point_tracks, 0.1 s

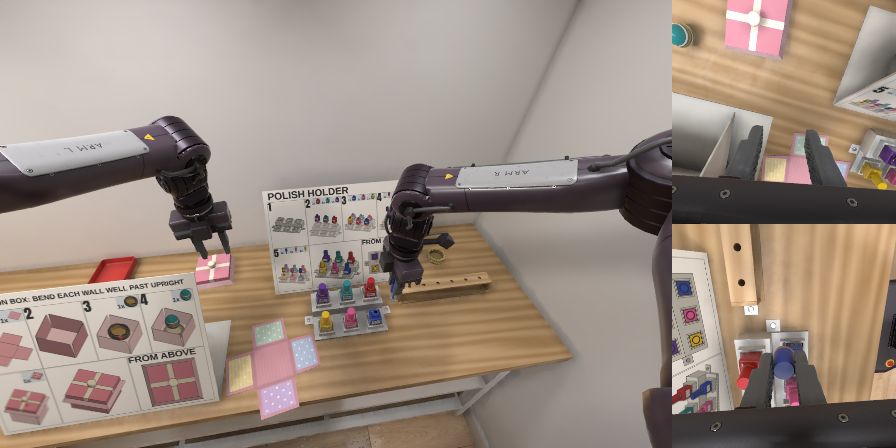R 142 147 658, 0 74 67, 19 66 -73, 20. L -283 62 647, 0 73 68, 95 -21 23, 40. Base. Camera 698, 0 -74 -68
0: (402.5, 250.6, 0.578)
1: (391.6, 277.6, 0.673)
2: (397.4, 291.3, 0.644)
10: (197.3, 210.4, 0.565)
11: (227.9, 246.6, 0.654)
12: (201.0, 252.5, 0.640)
base: (0.000, 0.000, 0.000)

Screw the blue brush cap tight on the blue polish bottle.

0: (390.5, 258.1, 0.573)
1: (380.7, 288.0, 0.660)
2: (386.4, 294.2, 0.647)
10: (197.2, 210.3, 0.565)
11: (227.8, 246.5, 0.654)
12: (200.9, 252.5, 0.640)
